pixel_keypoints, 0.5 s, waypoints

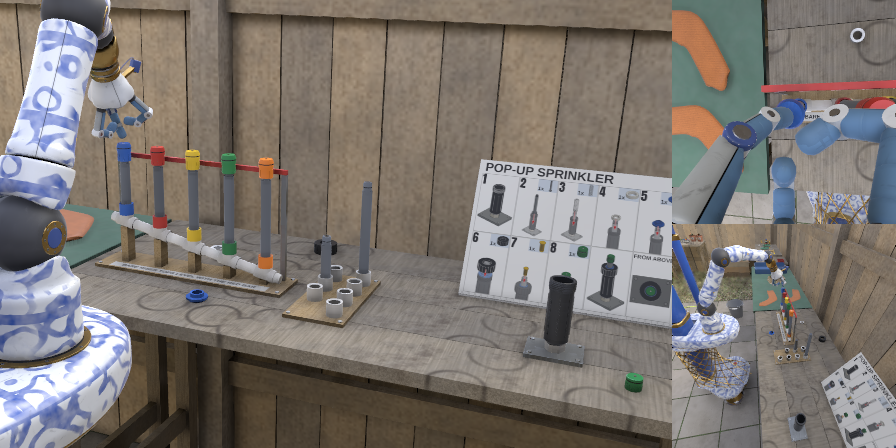R -461 -197 1599, 1 69 72, 59 58 -57, 9, tips 0 0 147, 16 10 109, -16 9 108. Base. Camera 581, 3 -96 -28

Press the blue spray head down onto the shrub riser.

R275312505284373506291386504t500500500i500500500m500500499 B500500500
